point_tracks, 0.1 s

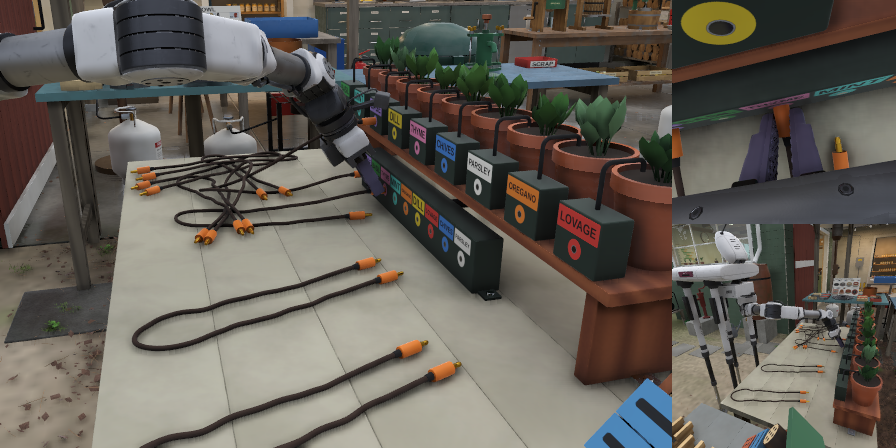R 68 -67 1138, 49 75 44, 26 35 -90, 12. Base. Camera 388, 0 -93 -36
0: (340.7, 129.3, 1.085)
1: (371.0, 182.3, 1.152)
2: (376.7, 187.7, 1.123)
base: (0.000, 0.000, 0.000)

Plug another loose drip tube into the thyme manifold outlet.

0: (340.2, 129.2, 1.085)
1: (369.2, 181.0, 1.159)
2: (377.5, 189.0, 1.117)
